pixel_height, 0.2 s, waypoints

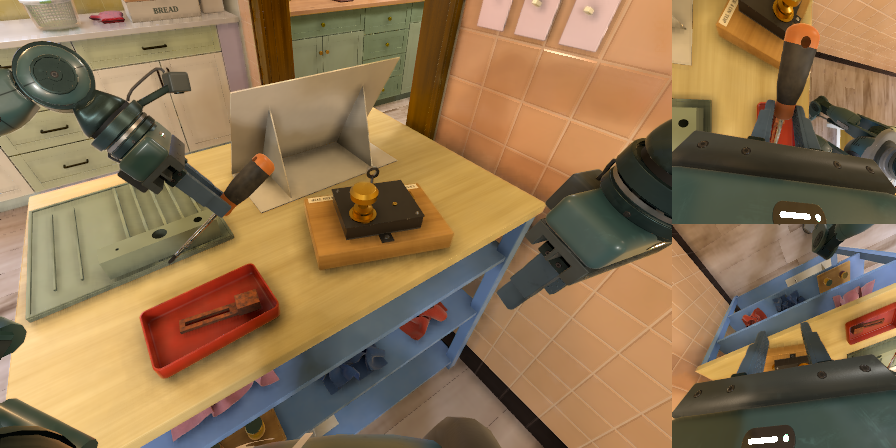R 193 257 193, -17 97 16, -92 -10 -38, 46. L -165 281 358, 59 81 5, 38 -23 -89, 26. Base. Head 19 42. Camera 467, 0 67 74, 100 0 0

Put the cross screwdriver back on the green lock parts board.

R557321182486521489500 L188201174492474507474 E499500
